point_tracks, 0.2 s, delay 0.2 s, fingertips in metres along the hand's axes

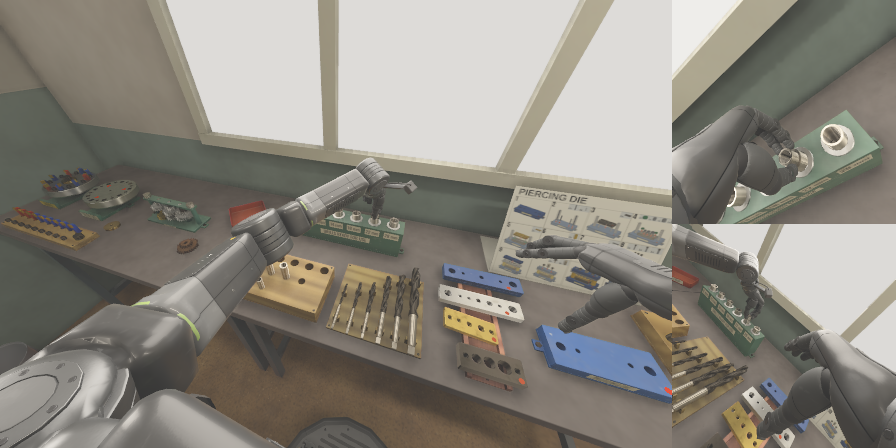R 337 100 360, -18 48 86, -14 -88 46, 96, tips 15 -12 123, 21 106 124, 4 106 125, -13 107 122, -28 104 102. L 137 -38 771, 1 75 66, -31 63 -71, 18, tips 15 -29 124, 24 -62 125, 4 -63 125, -10 -43 56, -22 -42 51. Base. Head 21 41. Camera 626, 0 -76 -66
0: (647.0, 259.9, 0.258)
1: (566.6, 324.6, 0.333)
2: (525.3, 251.7, 0.387)
3 thumb: (0.015, -0.012, 0.123)
4 index: (0.021, 0.106, 0.124)
5 middle: (0.004, 0.106, 0.125)
6 ring: (-0.013, 0.107, 0.122)
7 little: (-0.028, 0.104, 0.102)
10: (379.2, 181.5, 0.691)
11: (373.9, 215.4, 0.757)
12: (375.9, 208.8, 0.784)
13 thumb: (0.015, -0.029, 0.124)
14 index: (0.024, -0.062, 0.125)
15 middle: (0.004, -0.063, 0.125)
16 ring: (-0.010, -0.043, 0.056)
17 little: (-0.022, -0.042, 0.051)
base: (0.000, 0.000, 0.000)
head: (0.373, 0.711)

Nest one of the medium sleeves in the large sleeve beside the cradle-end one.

0: (647.6, 260.3, 0.257)
1: (566.9, 324.9, 0.333)
2: (525.5, 251.9, 0.387)
10: (371.8, 176.1, 0.659)
11: (366.6, 213.0, 0.720)
12: (369.7, 204.2, 0.756)
13 thumb: (0.015, -0.025, 0.124)
14 index: (0.024, -0.069, 0.125)
15 middle: (0.005, -0.069, 0.125)
16 ring: (-0.010, -0.041, 0.064)
17 little: (-0.021, -0.039, 0.058)
head: (0.375, 0.711)
